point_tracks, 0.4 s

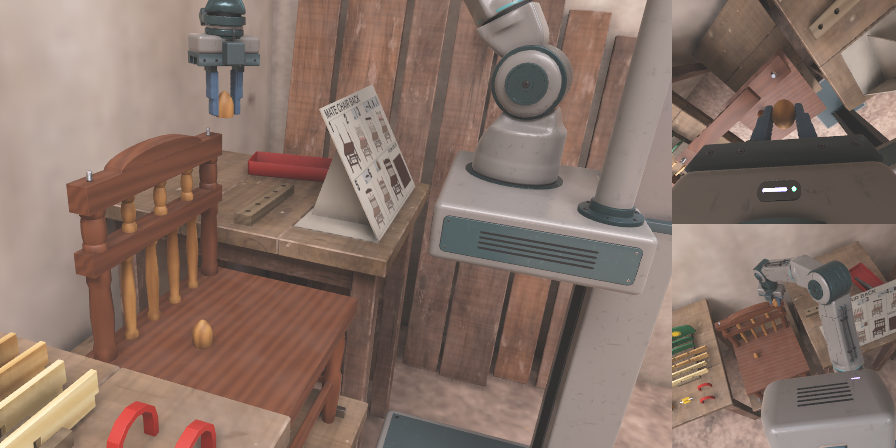R -195 -204 976, -7 92 38, 81 -17 56, 30. Base. Camera 1255, 8 -92 -38
0: (223.4, 34.4, 0.931)
1: (210.3, 107.3, 0.962)
2: (236.6, 105.8, 0.990)
base: (0.000, 0.000, 0.000)

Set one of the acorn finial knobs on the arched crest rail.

0: (207.1, 37.3, 0.959)
1: (204.0, 108.0, 0.995)
2: (211.2, 106.6, 1.012)
